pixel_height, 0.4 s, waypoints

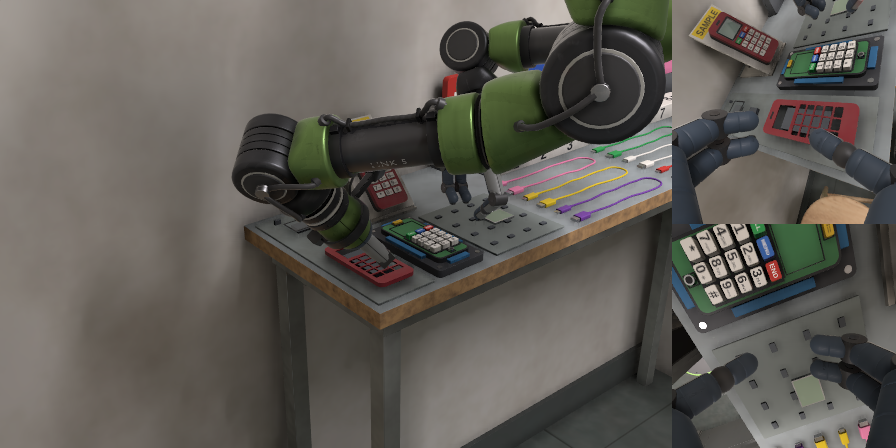R 186 497 1094, -13 99 4, -37 -8 93, 42, tips 0 -30 129, 12 29 131, -12 29 131. L 13 450 951, 19 52 84, 68 54 -49, 40, tips 0 29 130, 12 -28 131, -12 -28 131. Base. Camera 534, -1 42 91, 100 3 0

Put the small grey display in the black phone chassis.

R486204031489590498501t500500500i500500500m500500500 L354226084t500500500i500500500m500500500
